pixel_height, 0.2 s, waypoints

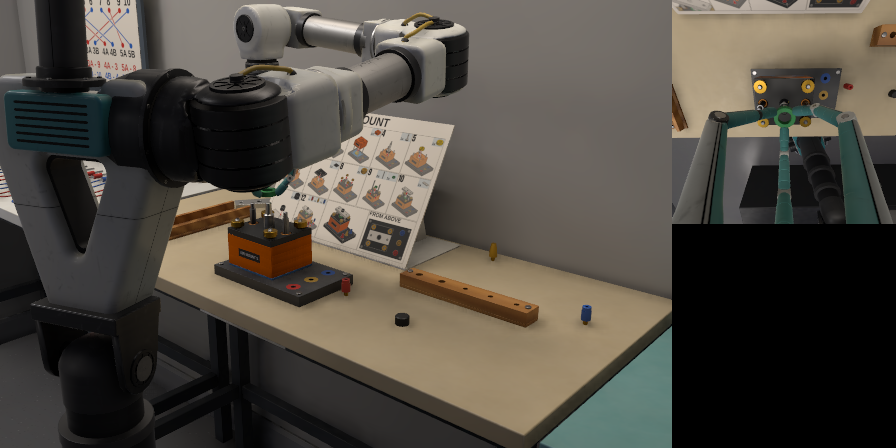R -131 360 1331, 0 100 -1, 28 -1 -96, 27, tips 0 -18 199, 18 11 199, -17 11 199. Base. Camera 532, 0 31 95, 100 1 0

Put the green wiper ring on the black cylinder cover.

R266191165501500500485t500513496i483490493m517490493 B500500500
